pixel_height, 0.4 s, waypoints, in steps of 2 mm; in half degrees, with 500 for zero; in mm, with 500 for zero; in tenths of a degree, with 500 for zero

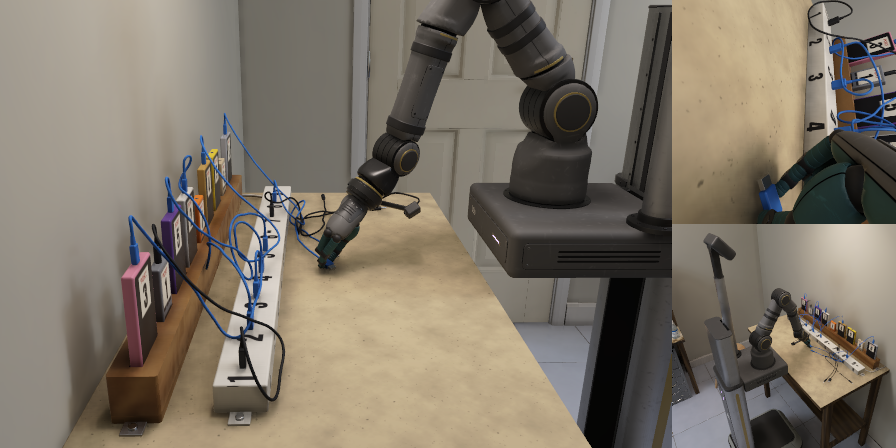R -11 410 997, -35 90 24, -56 0 -83, 6, tips 12 26 104, 13 53 105, 6 37 56. Base. Camera 1243, 0 33 95, 100 -1 0

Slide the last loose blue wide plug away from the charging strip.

R326259416500500500494t500503499i500496499m500500500 B500500500
